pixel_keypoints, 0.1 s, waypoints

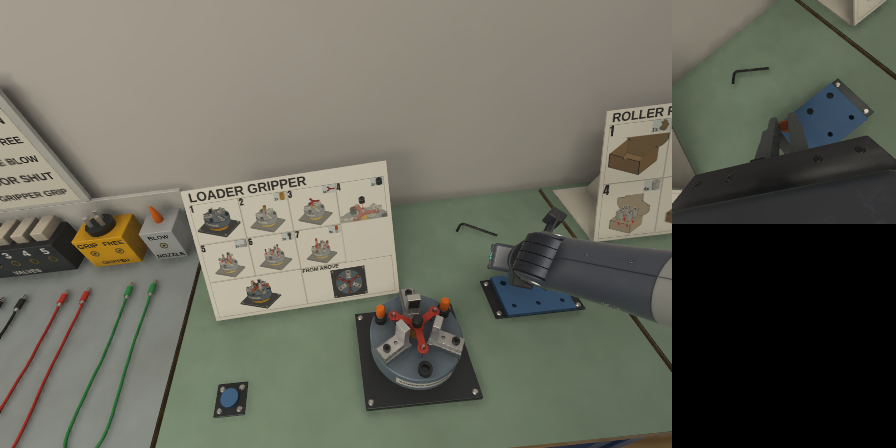R 362 80 690, 29 12 95, 93 18 -31, 15. Base. Camera 683, -10 -68 -72

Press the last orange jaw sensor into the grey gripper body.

R697569406672566421688571423 B500501500
